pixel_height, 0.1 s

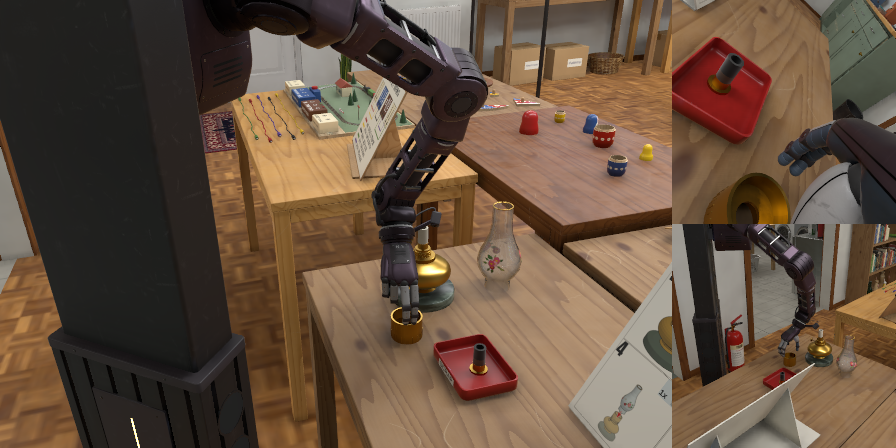R 99 620 915, -1 100 0, 2 0 -100, 68, tips 12 -1 104, 20 79 105, 6 79 105, -9 34 55, -18 33 50. Base. Camera 684, -2 44 90, 100 5 0

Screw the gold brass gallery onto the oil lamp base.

R406316040500518500501t500500501i500500500m500500500r500500500l500500500
